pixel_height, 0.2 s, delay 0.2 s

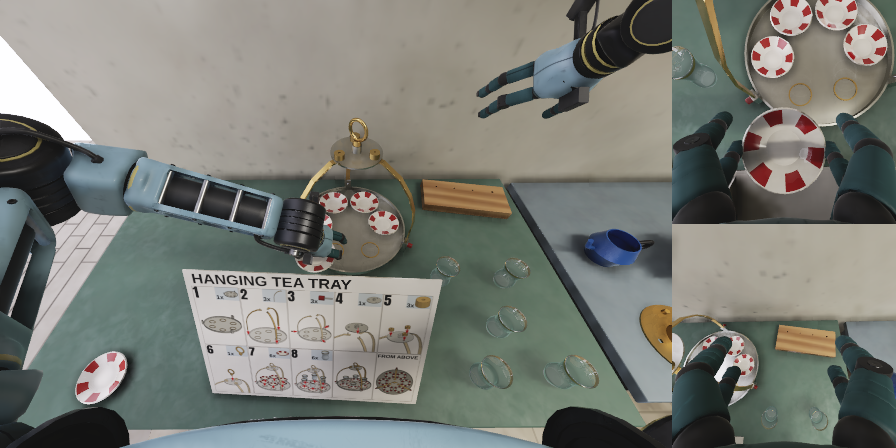R 331 223 452, 0 76 65, 100 0 0, 108, tips 19 -62 131, 19 62 131, -19 58 131, -19 -58 131. L -47 492 316, 3 91 42, 99 2 -10, 108, tips 18 62 131, 19 -62 131, -19 -53 133, -19 53 133. Base. Head 0 52. Camera 633, 0 79 61, 100 0 0

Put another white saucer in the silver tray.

R517101410500500500501t500500500i500500500r500500500 L337243110500544498501i500500500m500515502r500485502 B500500500
